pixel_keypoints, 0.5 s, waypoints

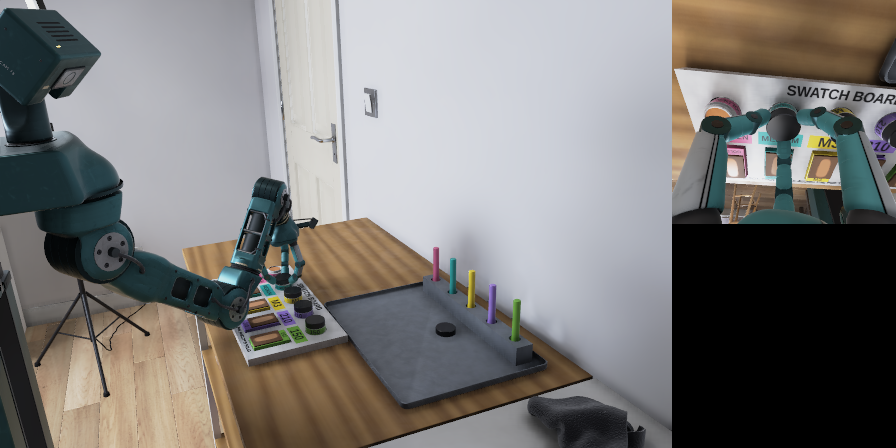R -130 128 1411, 6 95 32, -6 33 -94, 37, tips 0 -27 152, 22 13 152, -24 14 152. Base. Camera 618, -6 -94 -32

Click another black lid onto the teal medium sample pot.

R443513502448576497446586508t500519492i476486487m525485487 B500500500
